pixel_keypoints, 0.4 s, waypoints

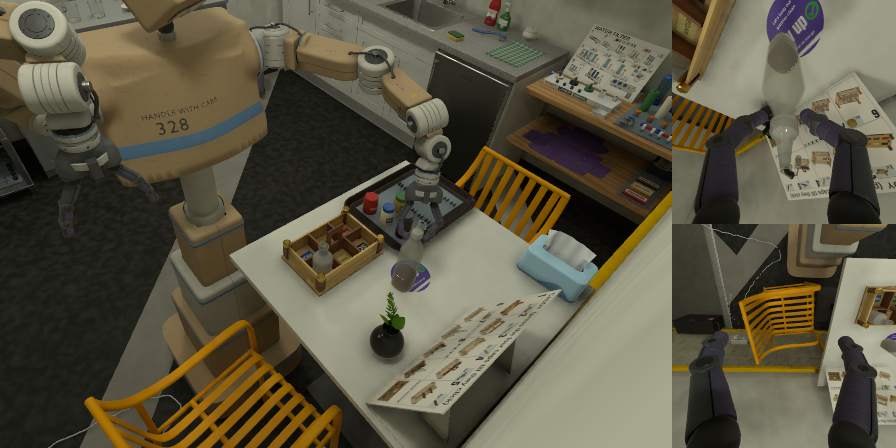R -398 -22 739, -6 69 72, 77 -43 48, 126, tips 0 -74 146, 0 74 147. L 209 30 1081, -8 91 40, 100 9 0, 38, tips 0 27 146, 0 -27 147. Base. Camera 1947, 6 -69 -72

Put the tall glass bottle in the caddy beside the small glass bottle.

R252398500i500500500 L587451500584516500574515500t500485497i500519495 B500500500
